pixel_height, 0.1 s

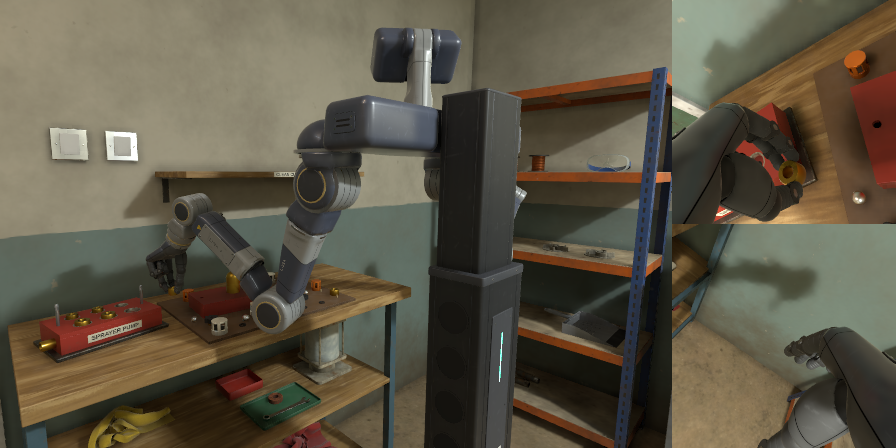R 532 285 1444, 0 100 0, -67 0 74, 96, tips 15 -12 123, 21 106 124, 4 106 125, -13 107 122, -28 104 102. L -416 291 969, 0 100 0, 84 0 -54, 17, tips 14 -30 125, 24 -62 126, 6 -62 125, -10 -43 56, -22 -42 51. Base. Camera 398, 0 13 99, 100 0 0

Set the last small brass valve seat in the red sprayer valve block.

R476248113500500500500 L151290101500495500485t502486496i498508498m500505498r500500500l501500500 B500500500
